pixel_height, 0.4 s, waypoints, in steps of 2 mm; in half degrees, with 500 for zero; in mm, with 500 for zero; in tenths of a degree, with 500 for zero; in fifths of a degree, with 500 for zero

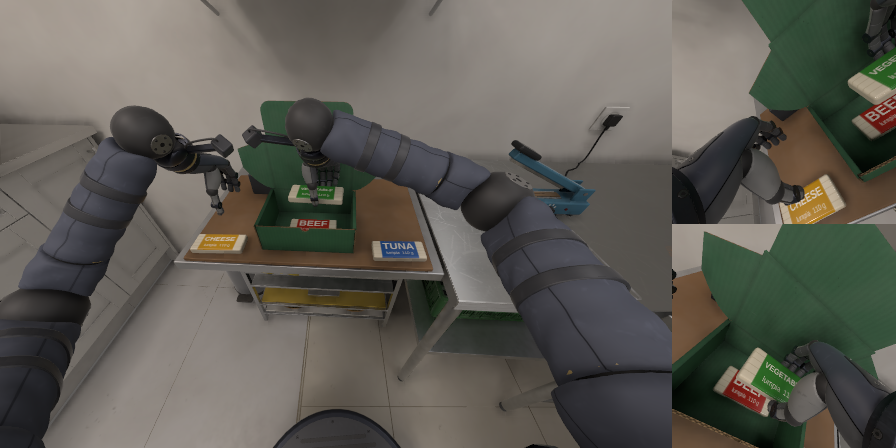R -46 317 450, 1 100 -1, 6 1 100, 52, tips 15 15 124, 21 82 125, 4 82 125, -13 82 122, -28 78 109. L -262 323 439, 0 100 1, -5 1 -100, 73, tips 15 -2 124, 21 -91 126, 4 -91 125, -13 -91 122, -28 -93 108. Base. Head -3 43. Camera 1257, 0 68 73, 100 0 0

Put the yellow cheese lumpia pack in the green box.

R308191471500500501485t499511498i500495499m500496499r500498500l500500500 L206215456500497500501t500500500i500500500m500500500r500500500l500500500 B500500500
